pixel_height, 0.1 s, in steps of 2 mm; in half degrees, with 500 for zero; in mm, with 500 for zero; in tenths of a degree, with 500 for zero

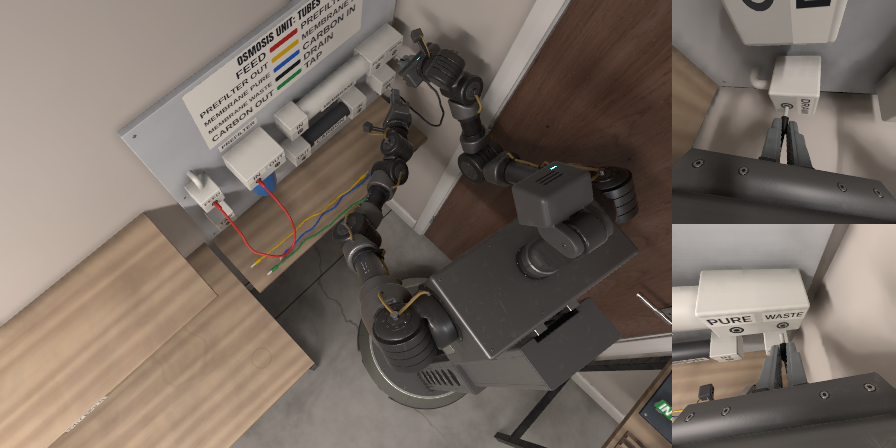R 195 1102 826, -33 70 63, 70 -26 67, 9. L 188 1268 829, 3 21 98, 22 -96 19, 9. Base. Camera 2321, 1 95 31, 100 -1 0

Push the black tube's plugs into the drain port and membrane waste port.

R404061609500500500491 L392093527500500500491 B500500500
